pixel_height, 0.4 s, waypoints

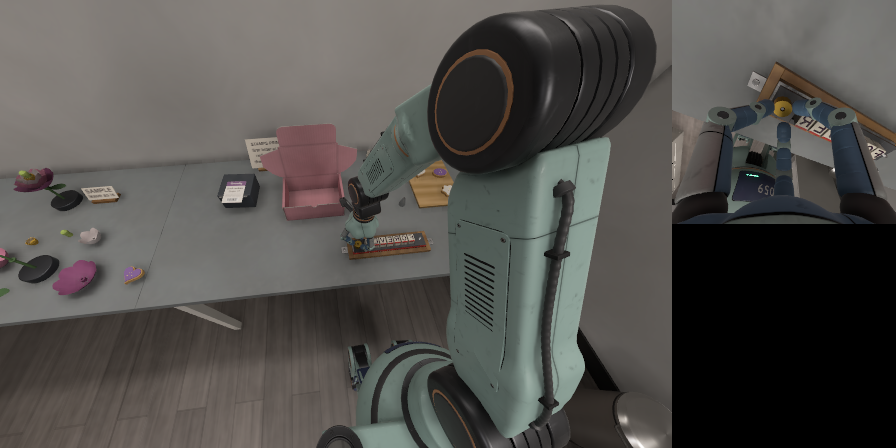R 75 642 344, 0 100 0, 99 0 11, 25, tips 0 -21 146, 17 10 146, -17 10 146. Base. Head -6 57. Camera 700, 0 84 54, 100 0 0

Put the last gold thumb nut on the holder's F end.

R358239067500500500506t500498500i502502500m497502501 B500500500
